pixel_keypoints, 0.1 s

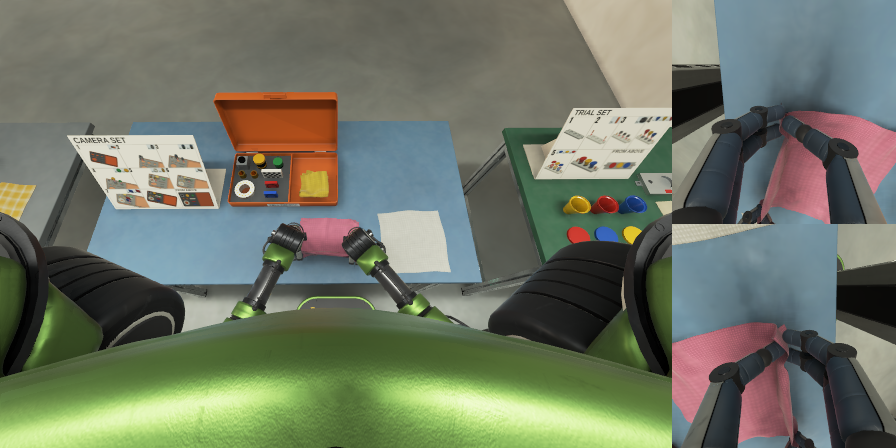R 67 120 932, -1 54 84, -9 83 -54, 0, tips 0 -7 143, 12 7 145, -12 6 145. L -139 106 936, -1 54 84, -5 -84 54, 0, tips 0 6 143, 12 -7 145, -12 -7 145. Base. Head 0 69. Camera 953, 0 -36 -93

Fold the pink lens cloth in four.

R520527502517547501517554501t500506498i500494498m500496498 L457520502461541501461548501t500493497i500507497m500505498 B500500500 E500499
